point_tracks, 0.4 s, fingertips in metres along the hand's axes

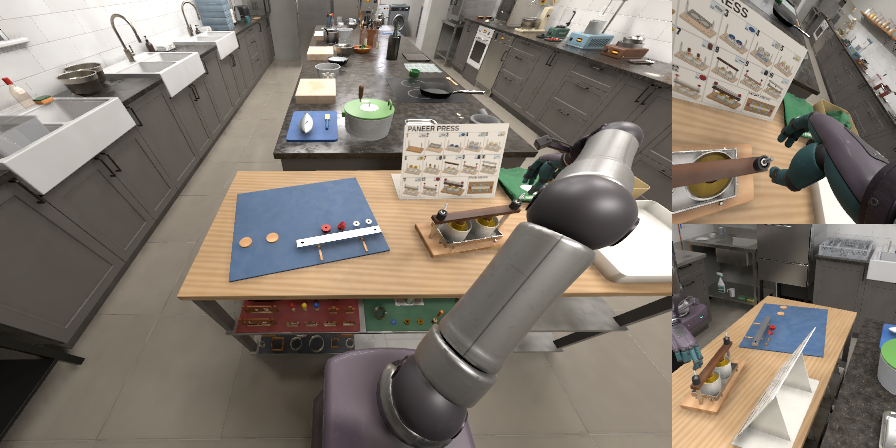R 608 -121 699, -1 66 76, 38 -70 61, 39, tips 15 20 125, 24 74 126, 6 74 126, -10 41 66, -21 39 59. Base. Head 0 48. Camera 1511, 0 -67 -74
0: (559.2, 149.6, 0.608)
1: (531.3, 190.1, 0.681)
2: (528.4, 178.8, 0.717)
3 thumb: (0.015, 0.020, 0.125)
4 index: (0.024, 0.074, 0.126)
5 middle: (0.006, 0.074, 0.126)
6 ring: (-0.010, 0.041, 0.066)
7 little: (-0.021, 0.039, 0.059)
base: (0.000, 0.000, 0.000)
head: (-0.002, 0.836)

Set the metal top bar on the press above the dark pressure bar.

0: (566.7, 119.9, 0.545)
1: (535.7, 168.2, 0.617)
2: (530.9, 156.8, 0.654)
3 thumb: (0.015, 0.019, 0.125)
4 index: (0.024, 0.075, 0.126)
5 middle: (0.006, 0.075, 0.126)
